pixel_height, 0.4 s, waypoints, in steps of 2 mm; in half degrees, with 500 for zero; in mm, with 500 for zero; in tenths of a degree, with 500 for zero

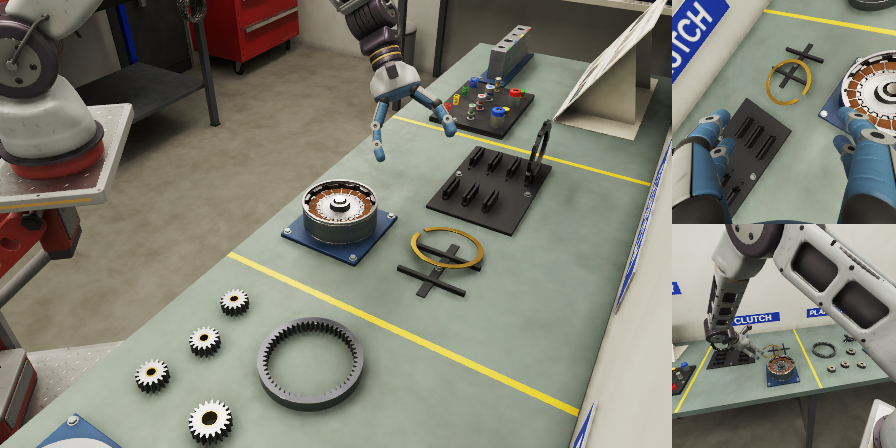R 141 501 890, 31 74 -59, -94 32 -10, 120, tips 19 -68 147, 18 68 147, -18 68 147, -18 -68 147. Base. Camera 1524, -1 62 79, 100 1 0

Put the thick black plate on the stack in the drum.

R461135504455467489499t500500500i500500500m500500500r500500500 B500500500
